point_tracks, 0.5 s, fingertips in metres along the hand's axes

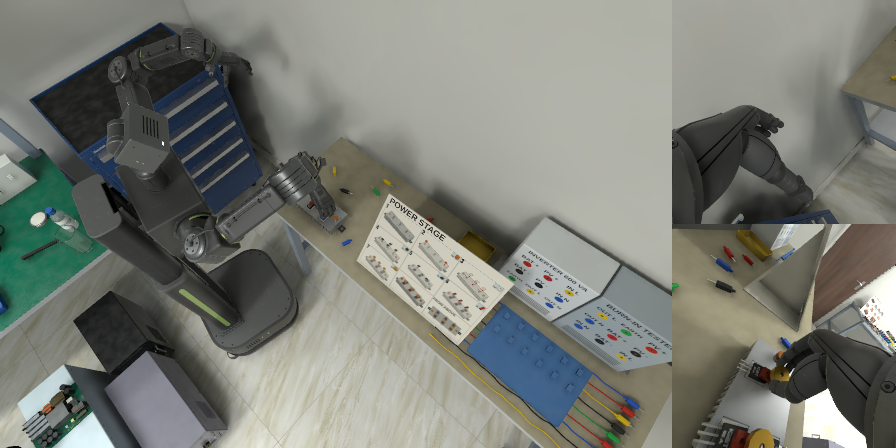R -31 -55 1326, 7 47 88, 62 67 -41, 18, tips 14 25 104, 17 55 105, 3 56 105, -10 51 102, -23 53 92. L -350 -521 1323, 6 47 88, -82 52 -22, 81, tips 13 10 103, 18 -89 104, 3 -90 105, -11 -90 102, -24 -88 86. Base. Camera 1211, -7 -47 -88
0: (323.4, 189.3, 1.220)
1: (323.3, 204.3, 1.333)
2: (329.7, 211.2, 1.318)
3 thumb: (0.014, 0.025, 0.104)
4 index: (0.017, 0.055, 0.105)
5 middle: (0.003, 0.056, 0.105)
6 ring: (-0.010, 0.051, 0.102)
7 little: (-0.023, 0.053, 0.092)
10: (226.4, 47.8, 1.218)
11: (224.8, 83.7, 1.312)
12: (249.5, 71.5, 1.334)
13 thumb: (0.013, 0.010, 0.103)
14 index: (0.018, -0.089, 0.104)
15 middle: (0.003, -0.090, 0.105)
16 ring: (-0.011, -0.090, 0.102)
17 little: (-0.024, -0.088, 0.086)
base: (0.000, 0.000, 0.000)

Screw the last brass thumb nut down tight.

0: (323.6, 189.1, 1.220)
1: (323.2, 203.7, 1.334)
2: (330.2, 211.5, 1.317)
3 thumb: (0.014, 0.022, 0.104)
4 index: (0.018, 0.058, 0.105)
5 middle: (0.003, 0.057, 0.105)
6 ring: (-0.010, 0.054, 0.102)
7 little: (-0.023, 0.056, 0.092)
10: (226.5, 47.8, 1.218)
11: (224.8, 83.7, 1.313)
12: (249.6, 71.5, 1.335)
